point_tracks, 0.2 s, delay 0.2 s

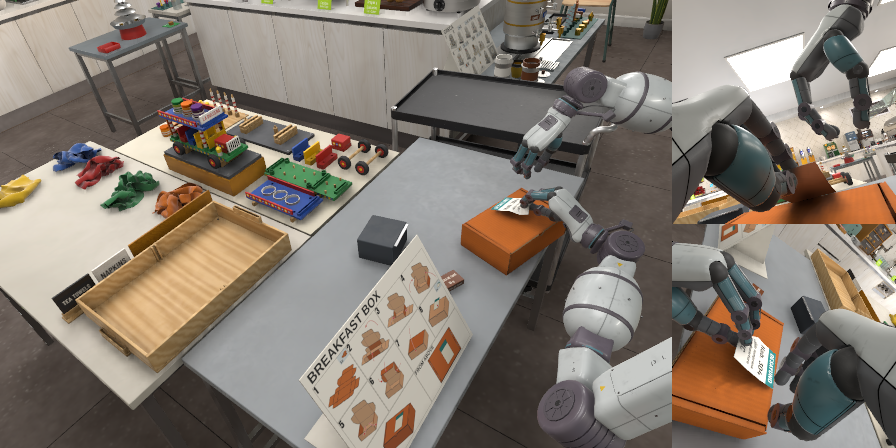R 558 -156 1313, 3 69 72, -90 33 -27, 25, tips 21 35 153, 30 80 155, 6 81 154. L 532 -58 1263, -46 -11 88, 52 77 37, 0, tips 22 -45 151, 30 -61 153, 6 -62 153. Base. Camera 959, -11 -76 -64
0: (543.5, 133.0, 1.226)
1: (537.4, 165.8, 1.319)
2: (525.0, 170.5, 1.307)
3: (0.021, 0.035, 0.153)
4: (0.030, 0.080, 0.155)
5: (0.006, 0.081, 0.154)
10: (569.3, 205.2, 1.157)
11: (530.9, 204.8, 1.266)
12: (528.2, 199.0, 1.259)
13: (0.022, -0.045, 0.151)
14: (0.030, -0.061, 0.153)
15: (0.006, -0.062, 0.153)
base: (0.000, 0.000, 0.000)

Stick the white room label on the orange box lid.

0: (543.5, 133.1, 1.226)
1: (537.5, 165.8, 1.319)
2: (525.0, 170.6, 1.307)
3: (0.021, 0.036, 0.153)
5: (0.006, 0.080, 0.154)
10: (572.7, 216.6, 1.163)
11: (534.2, 215.2, 1.273)
12: (531.5, 209.4, 1.265)
13: (0.023, -0.058, 0.148)
14: (0.029, -0.052, 0.150)
15: (0.006, -0.056, 0.152)
